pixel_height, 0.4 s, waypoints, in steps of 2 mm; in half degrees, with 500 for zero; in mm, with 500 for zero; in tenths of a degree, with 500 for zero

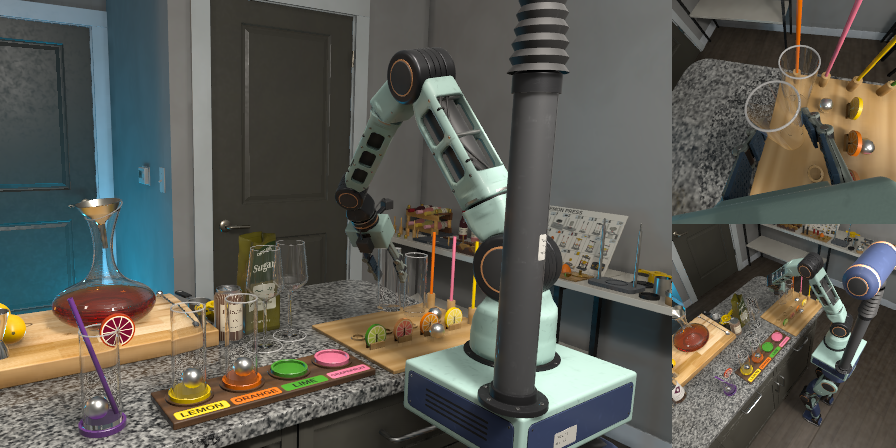R 142 348 1395, 37 79 49, 86 -8 -51, 58. Base. Camera 1397, 0 16 99, 100 -2 0

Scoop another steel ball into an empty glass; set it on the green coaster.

R399266538446470502491 B500500500
